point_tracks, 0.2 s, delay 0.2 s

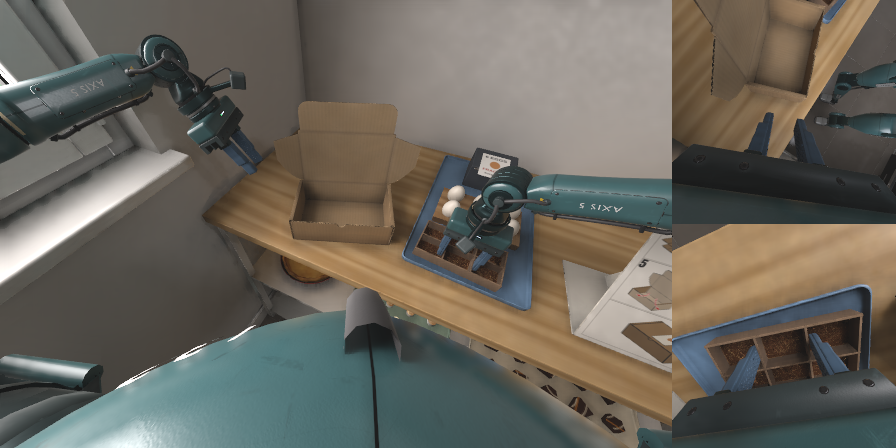R 284 76 567, 0 64 77, -86 -40 33, 68. L -178 -132 525, 47 59 66, -7 77 -64, 30. Base. Head 6 50. Camera 1357, 0 -64 -77
0: (481.6, 222.6, 0.474)
1: (477.6, 264.5, 0.552)
2: (438.7, 247.6, 0.581)
10: (206.3, 111.6, 0.446)
11: (248.4, 168.7, 0.509)
12: (255.0, 154.5, 0.541)
base: (0.000, 0.000, 0.000)
head: (0.103, 0.874)

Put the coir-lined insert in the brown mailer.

0: (481.6, 222.5, 0.474)
1: (476.2, 263.9, 0.553)
2: (439.8, 248.1, 0.580)
